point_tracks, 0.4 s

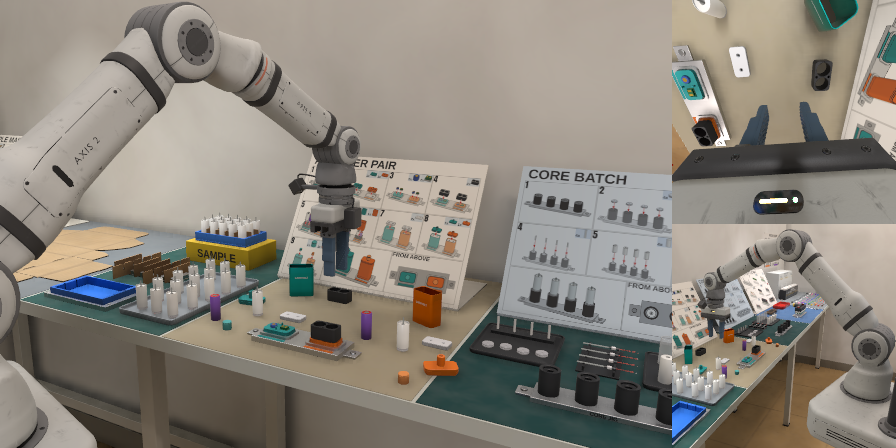R 0 79 1118, -1 98 21, 46 -18 87, 39. Base. Camera 1208, 0 -98 -21
0: (335.1, 201.7, 1.093)
1: (327.3, 269.2, 1.092)
2: (341.9, 261.5, 1.144)
base: (0.000, 0.000, 0.000)

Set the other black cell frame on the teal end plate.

0: (338.4, 199.3, 1.157)
1: (331.1, 263.0, 1.156)
2: (344.7, 255.9, 1.208)
